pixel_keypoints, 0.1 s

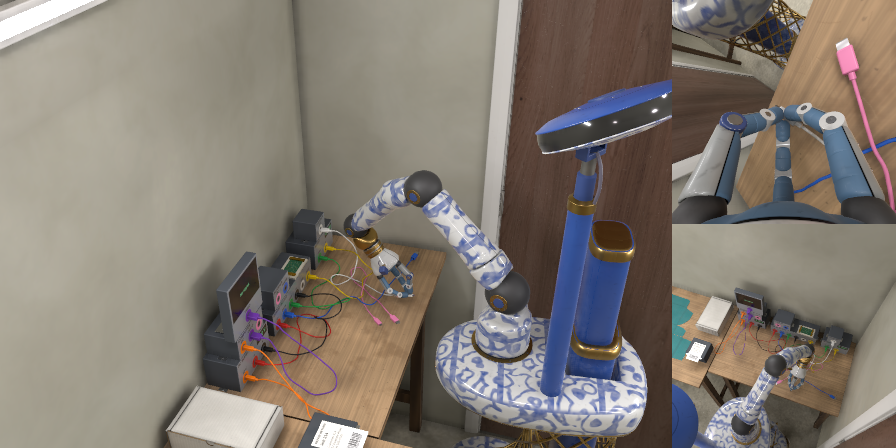R 212 201 2086, 61 78 14, -65 39 66, 6, tips 0 -9 145, 10 4 145, -12 5 145. Base. Camera 2189, -4 -84 -54

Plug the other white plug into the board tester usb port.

R545552500571597501567600498t500500500i497500498m504499498 B500500500
